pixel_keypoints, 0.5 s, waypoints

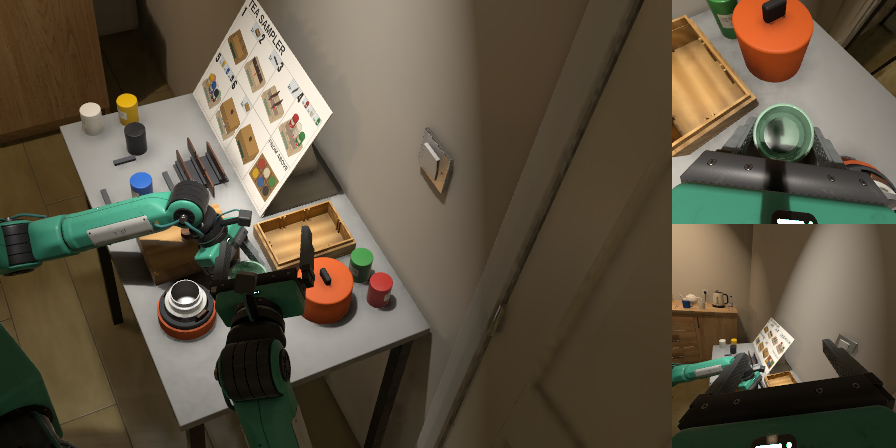R -99 28 1175, 1 -73 68, 96 -18 -21, 110. L -176 109 1674, 49 70 52, -37 70 -61, 79. Camera 1418, 9 -63 -78

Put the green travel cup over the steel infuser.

R425627509385537506473514512 L378508490402595492421546488
